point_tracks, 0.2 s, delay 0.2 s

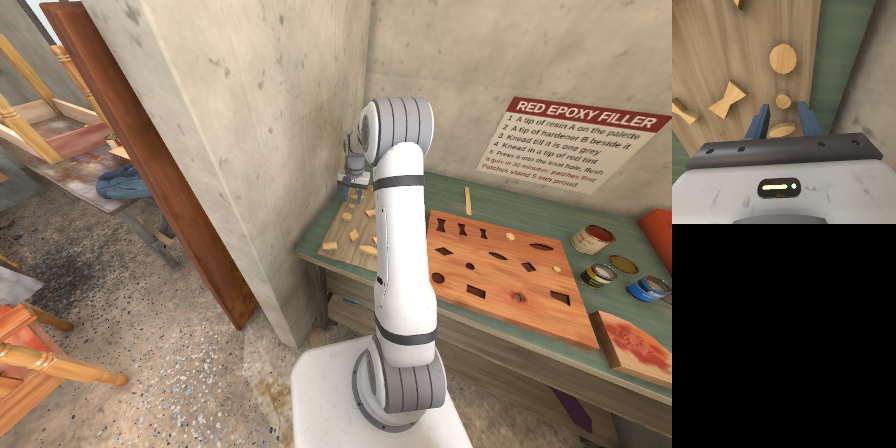R 63 -96 875, 0 69 73, -97 -19 18, 41. Base. Camera 627, 0 -68 -73
0: (353.0, 172.2, 0.788)
1: (358.8, 199.7, 0.869)
2: (343.6, 197.0, 0.880)
base: (0.000, 0.000, 0.000)

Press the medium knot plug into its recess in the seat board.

0: (353.0, 173.8, 0.793)
1: (358.8, 201.0, 0.874)
2: (343.7, 198.3, 0.885)
